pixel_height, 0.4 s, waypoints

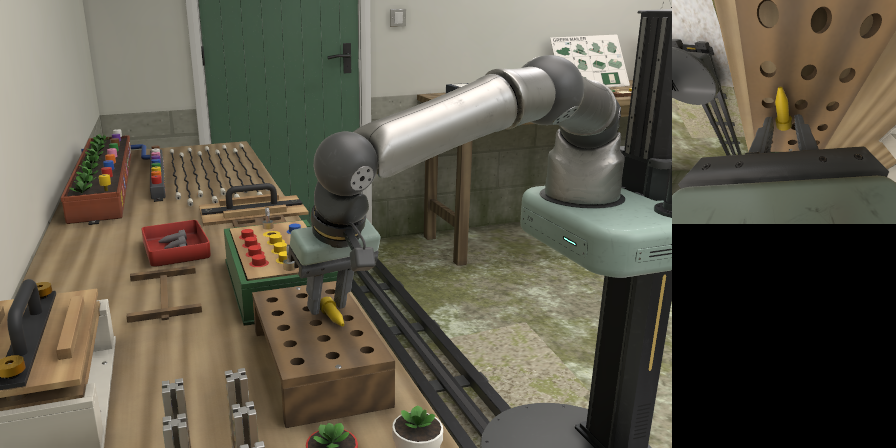R -23 398 813, -13 95 28, -91 0 -42, 30. Camera 486, -1 33 94, 100 3 0

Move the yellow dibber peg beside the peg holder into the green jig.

R326298091495500497509
